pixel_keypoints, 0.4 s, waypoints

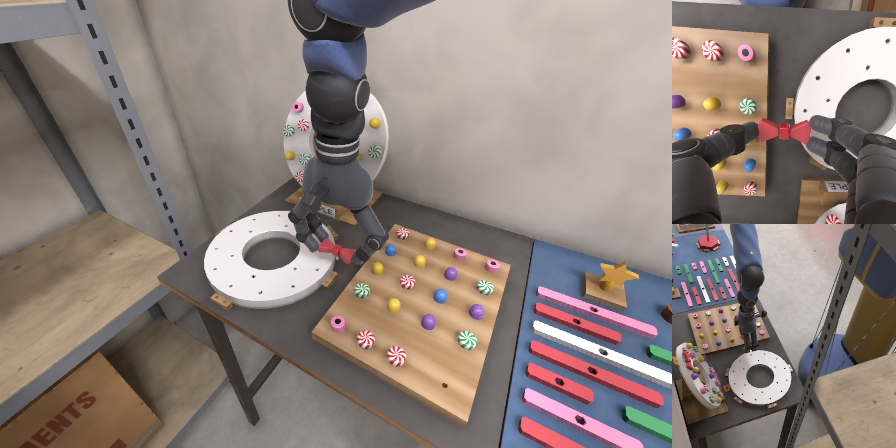R 3 42 555, 0 78 63, -85 -33 42, 60, tips 0 -42 171, 15 41 171, -15 40 171. Base. Camera 1263, -1 -78 -62

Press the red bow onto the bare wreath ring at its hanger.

R469394691485481678460467658t500507498i500495499m500495499 B500500500
